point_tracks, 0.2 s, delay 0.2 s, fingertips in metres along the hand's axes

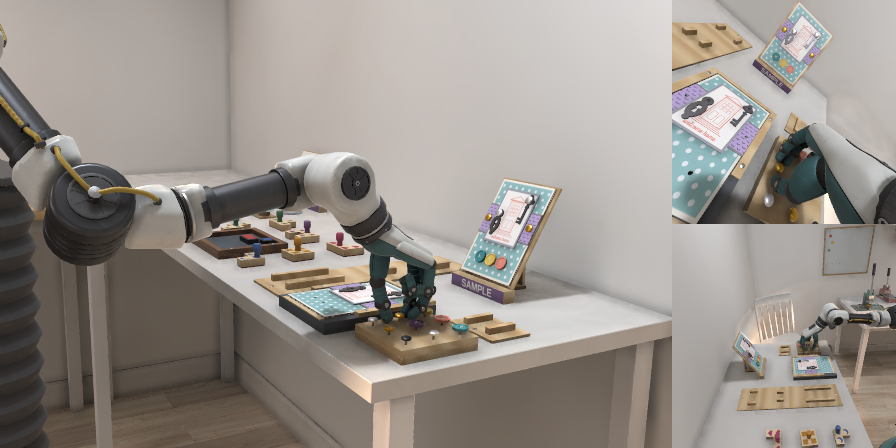R 89 124 1113, -1 98 20, 88 -9 47, 20, tips 15 29 125, 23 64 125, 6 64 125, -10 40 67, -22 39 59. Base. Camera 379, 1 -98 -20
0: (399.7, 227.9, 1.089)
1: (385.6, 312.4, 1.104)
2: (409.1, 308.5, 1.122)
3 thumb: (0.015, 0.029, 0.125)
4 index: (0.023, 0.064, 0.125)
5 middle: (0.006, 0.064, 0.125)
6 ring: (-0.010, 0.040, 0.067)
7 little: (-0.022, 0.039, 0.059)
base: (0.000, 0.000, 0.000)

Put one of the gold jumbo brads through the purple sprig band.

0: (399.7, 227.8, 1.089)
1: (390.3, 311.5, 1.107)
2: (404.7, 309.1, 1.119)
3 thumb: (0.015, 0.037, 0.125)
4 index: (0.024, 0.057, 0.125)
5 middle: (0.006, 0.057, 0.125)
7 little: (-0.021, 0.039, 0.059)
